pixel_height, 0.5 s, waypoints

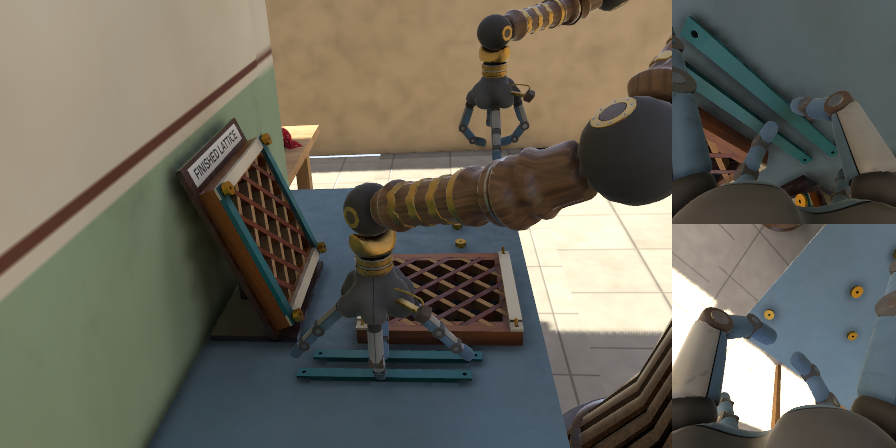R 356 544 1579, 0 100 0, -99 0 16, 32, tips 0 -26 162, 146 0 158, 0 26 163, -146 0 158. L 17 675 894, 0 100 0, -13 0 -99, 32, tips 0 26 179, 144 0 159, 0 -26 179, -146 0 158. Base. Camera 713, -4 42 91, 100 9 0

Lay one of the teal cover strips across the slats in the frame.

R492144168500501500501t500500500i500500500m500500500r500500500 L381362031500500500492t500495500i502500498m500505500r500500500 B500500500
